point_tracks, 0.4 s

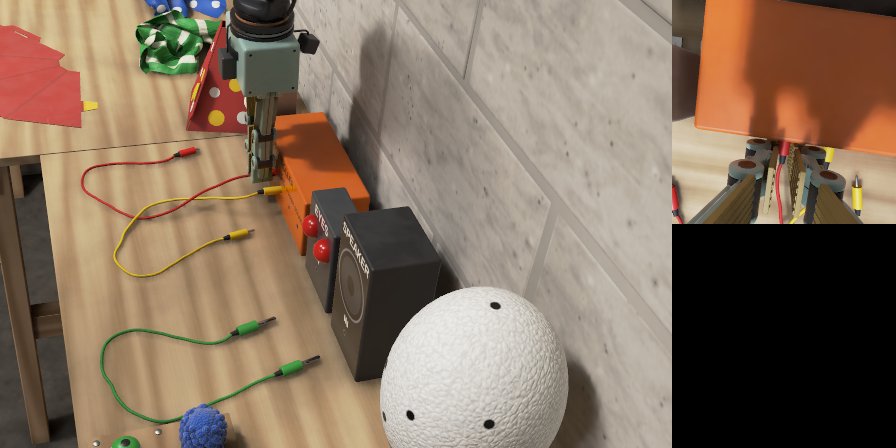R -119 -92 1480, -6 77 63, 30 62 -72, 10. Camera 912, 9 -78 -62
0: (260.0, 98.8, 1.404)
1: (256.5, 158.7, 1.491)
2: (261.3, 169.9, 1.469)

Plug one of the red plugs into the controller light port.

0: (259.0, 98.6, 1.404)
1: (254.2, 154.6, 1.499)
2: (262.5, 174.2, 1.460)
